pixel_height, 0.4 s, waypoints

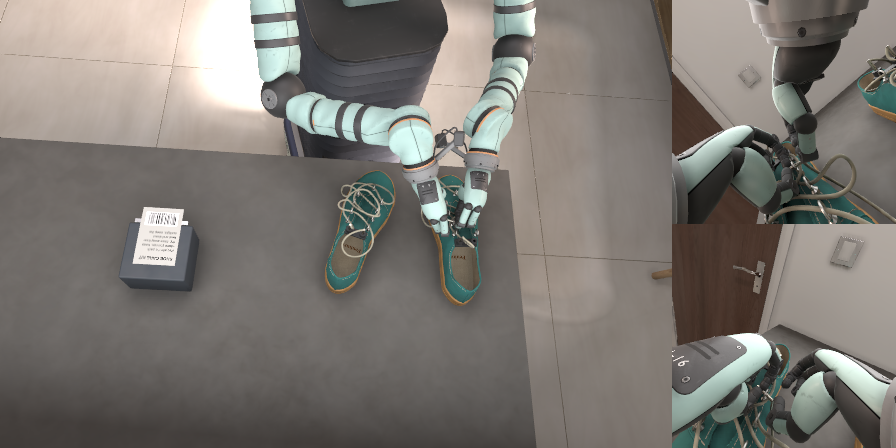R 269 925 397, 47 88 -8, -1 -8 -100, 6, tips 14 26 90, 15 53 92, 5 36 62. L 295 934 394, -16 87 -47, 2 48 88, 0, tips 15 -32 90, 18 -42 91, 5 -37 56. Base. Camera 1014, 6 92 39, 100 -6 0

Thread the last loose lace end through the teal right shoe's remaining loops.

R444220094500500500501t500500500i500500500m500500500 L462224082500500500501t500496498i498504498m500499499 B500500500
